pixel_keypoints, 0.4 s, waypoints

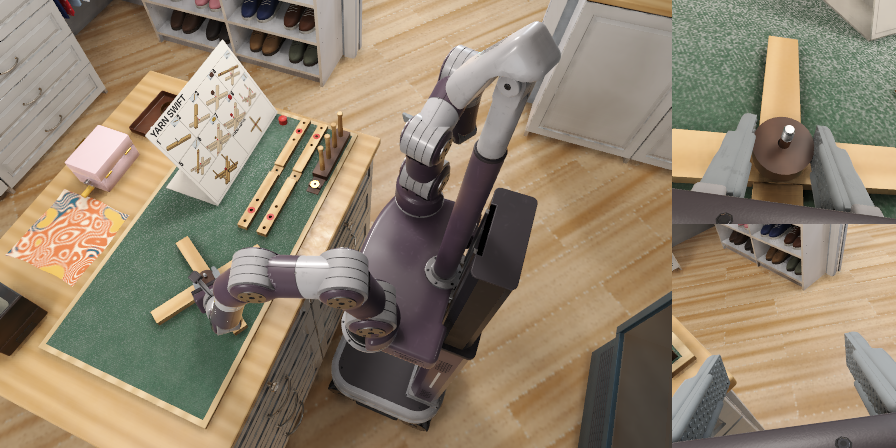R 261 -347 1432, -33 -42 84, 90 -42 14, 94. L -354 146 1268, -44 -33 84, 85 -47 25, 44. Base. Camera 1214, -3 -51 -86

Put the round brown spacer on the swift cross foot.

R603344500 L381611507380572505362588508 B500500500
